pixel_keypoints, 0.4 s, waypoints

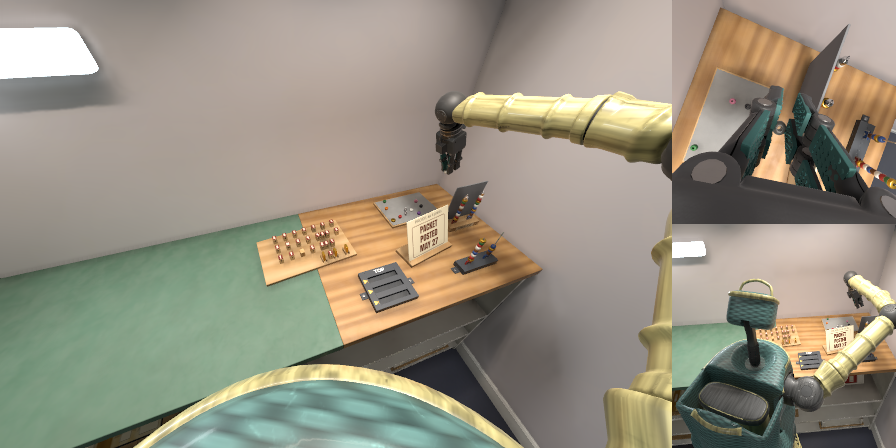R 427 -217 835, 38 55 75, 42 62 -67, 14. Base. Camera 668, 0 -73 -68

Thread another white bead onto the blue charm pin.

R635388428625425442632429453 B500500500
